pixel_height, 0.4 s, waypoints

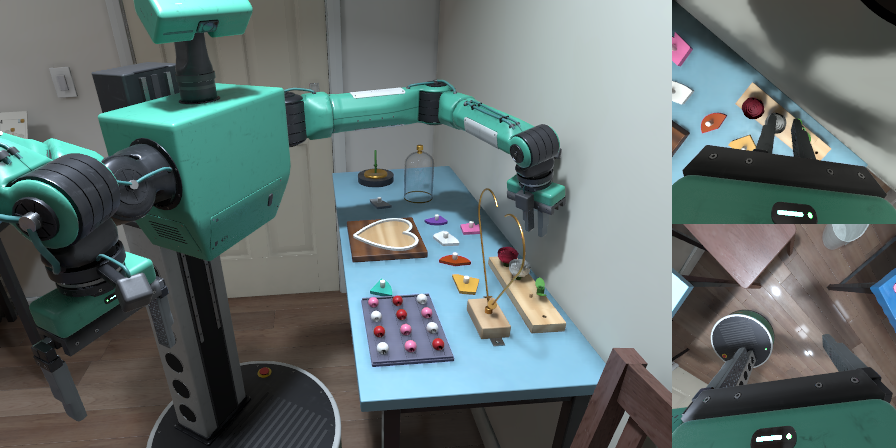R -256 370 392, 0 100 0, -49 0 -87, 110. L 426 500 925, 22 97 15, 54 1 -84, 23. Base. Camera 654, -2 45 89, 100 5 0

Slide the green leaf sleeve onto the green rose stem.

R123368284 L543268087500500500500 B500500500
